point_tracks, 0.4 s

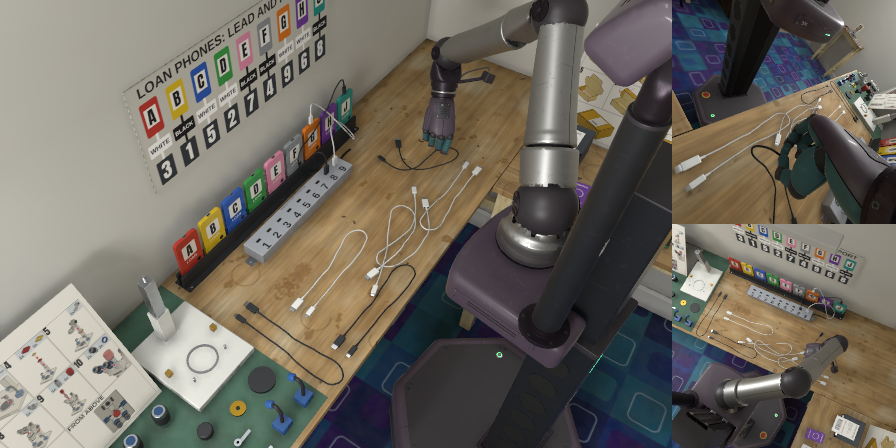R 268 -191 1532, 1 57 82, -12 82 -56, 0, tips 18 39 107, 19 51 108, 7 45 63, -10 43 56, -22 42 51. Base. Camera 1168, 0 -65 -76
0: (447.4, 113.9, 1.433)
1: (440.7, 144.7, 1.538)
2: (440.5, 150.7, 1.526)
3: (0.018, 0.039, 0.107)
4: (0.019, 0.051, 0.108)
5: (0.007, 0.045, 0.063)
6: (-0.010, 0.043, 0.056)
7: (-0.022, 0.042, 0.051)
base: (0.000, 0.000, 0.000)

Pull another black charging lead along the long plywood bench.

0: (461.7, 138.2, 1.467)
1: (454.1, 170.1, 1.566)
2: (454.1, 175.6, 1.553)
3: (0.020, 0.052, 0.099)
4: (0.022, 0.039, 0.100)
5: (0.007, 0.044, 0.063)
